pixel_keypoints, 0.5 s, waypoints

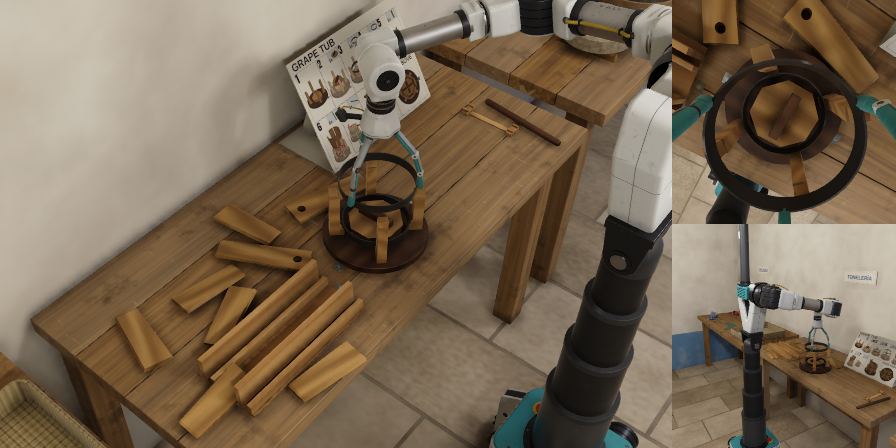R 93 -98 1906, 1 70 71, 64 -55 54, 173, tips 0 -93 199, 81 47 198, -80 47 199. Base. Camera 1459, 0 -70 -71

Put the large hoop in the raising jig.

R543373502516467504564405500t500520505i471485506m528486506 B500500500
